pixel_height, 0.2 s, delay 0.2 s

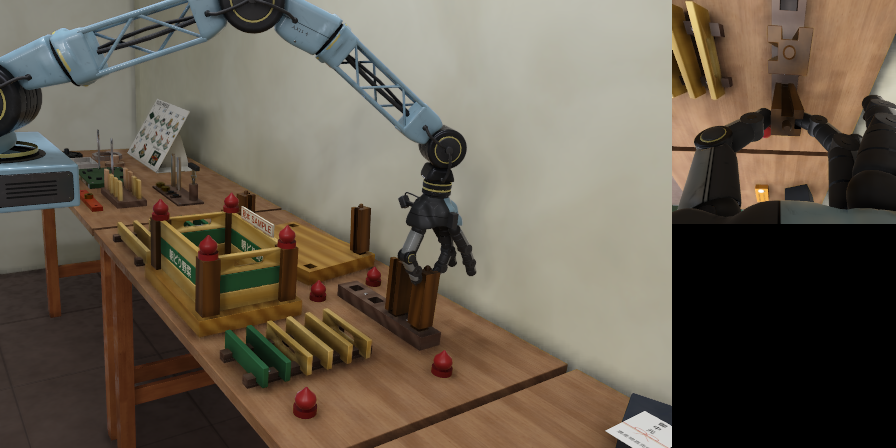R 232 486 1248, 0 100 0, 83 0 56, 25, tips 0 -27 174, 30 107 170, 0 22 176, -30 107 170. Base. Camera 648, 2 30 95, 100 -7 0

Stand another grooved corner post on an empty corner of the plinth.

R428254205500500500485t500521492i500492505m500468486r500491506 B500500500
